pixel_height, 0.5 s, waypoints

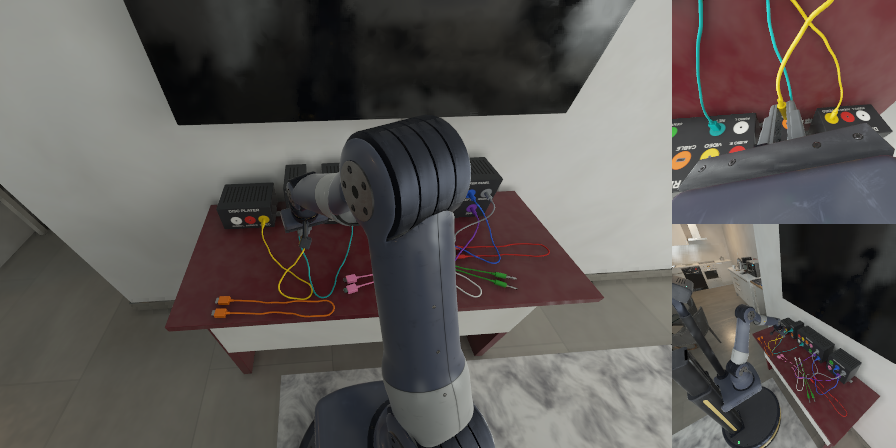R -92 566 524, -14 93 35, -93 0 -36, 11. Base. Head -6 46. Camera 676, 0 72 70, 100 0 0

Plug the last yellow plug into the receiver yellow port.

R347216124500529500489 B500500500
